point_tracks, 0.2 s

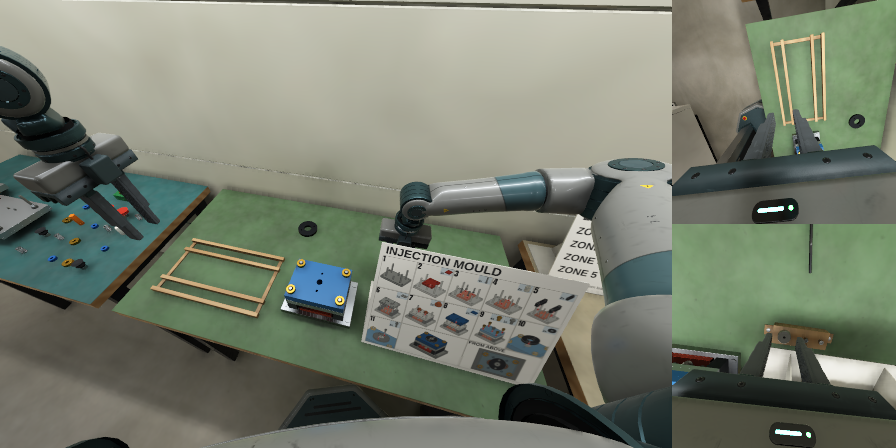R 185 119 712, 0 67 74, 97 18 -16, 44. L -396 4 459, 2 67 74, 24 -72 65, 33. Base. Camera 1542, 0 -67 -74
0: (401.6, 237.1, 0.622)
1: (383.1, 258.5, 0.717)
2: (403.5, 262.6, 0.707)
10: (94.2, 176.4, 0.370)
11: (151.7, 215.8, 0.476)
12: (130.9, 234.7, 0.442)
base: (0.000, 0.000, 0.000)

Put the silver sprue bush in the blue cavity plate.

0: (401.2, 238.9, 0.628)
1: (382.9, 259.9, 0.723)
2: (403.1, 263.9, 0.712)
10: (94.5, 176.4, 0.370)
11: (151.8, 215.8, 0.476)
12: (131.0, 234.7, 0.442)
